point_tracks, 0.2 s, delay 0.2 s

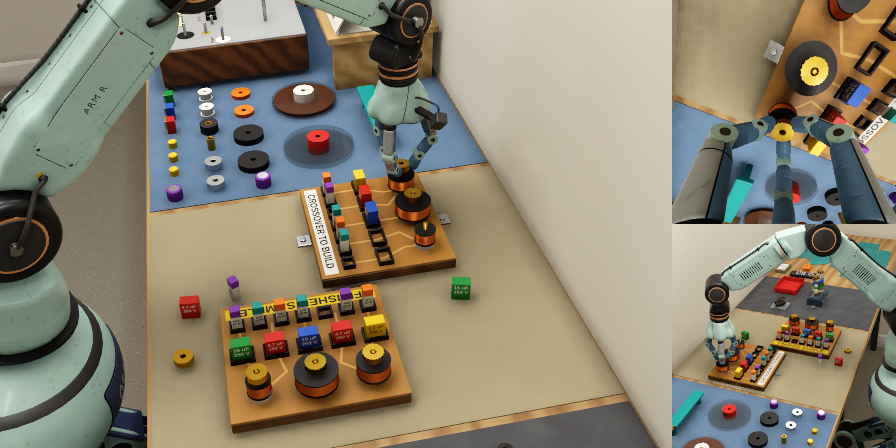R 102 -98 1285, 7 79 61, -99 12 -5, 20, tips 0 -19 147, 15 8 146, -15 8 146. Base. Camera 809, -5 -78 -63
0: (397.9, 94.7, 1.212)
1: (411.6, 160.1, 1.286)
2: (386.8, 162.9, 1.284)
3: (0.000, -0.019, 0.147)
4: (0.015, 0.008, 0.146)
5: (-0.015, 0.008, 0.146)
base: (0.000, 0.000, 0.000)

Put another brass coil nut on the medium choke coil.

0: (398.0, 97.1, 1.214)
1: (407.2, 162.7, 1.288)
2: (391.4, 164.5, 1.287)
3: (0.000, -0.017, 0.145)
4: (0.014, 0.007, 0.145)
5: (-0.014, 0.006, 0.144)
